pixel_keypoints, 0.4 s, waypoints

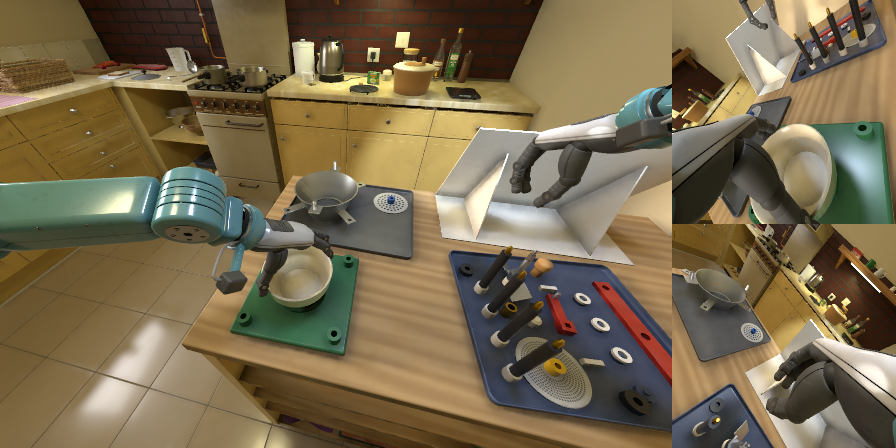R 325 -52 395, 0 74 67, -15 -67 73, 24, tips 15 27 124, 24 67 126, 6 66 125. L -70 89 440, 1 74 67, -79 42 -45, 96, tips 15 22 117, 21 -115 119, 4 -113 122. Base. Camera 1300, 0 -74 -67

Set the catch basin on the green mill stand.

R743340500705464495683440504t500500500i500500500m500499500 L452501521435597517488549511t499488504i499512504m501507501
